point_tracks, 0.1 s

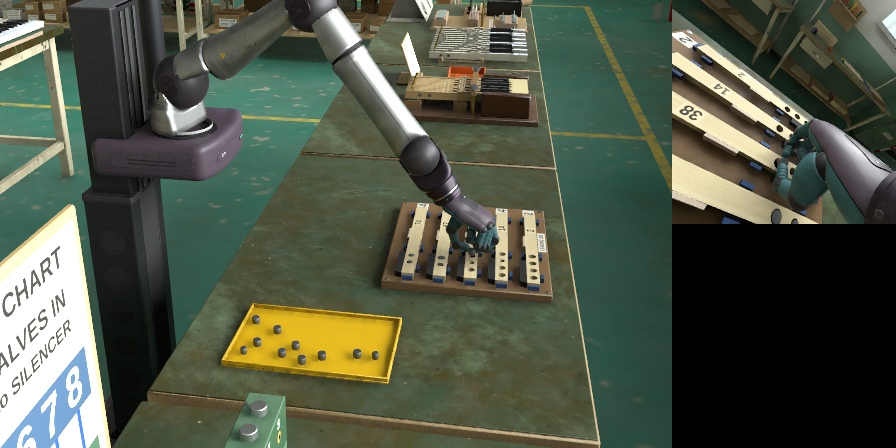R 275 61 1674, 0 91 42, 97 9 -21, 3, tips 18 34 106, 19 58 108, 7 45 64, -10 43 57, -22 42 52. Base. Camera 1621, 0 -91 -42
0: (475.5, 198.3, 1.624)
1: (465.8, 252.6, 1.676)
2: (477.1, 253.7, 1.672)
3: (0.018, 0.034, 0.106)
4: (0.019, 0.058, 0.108)
5: (0.007, 0.045, 0.064)
6: (-0.010, 0.043, 0.057)
7: (-0.022, 0.042, 0.052)
base: (0.000, 0.000, 0.000)

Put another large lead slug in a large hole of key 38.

0: (475.6, 199.3, 1.627)
1: (466.5, 253.5, 1.679)
2: (476.5, 254.4, 1.675)
3: (0.018, 0.036, 0.104)
4: (0.020, 0.053, 0.105)
5: (0.007, 0.045, 0.065)
7: (-0.022, 0.042, 0.051)
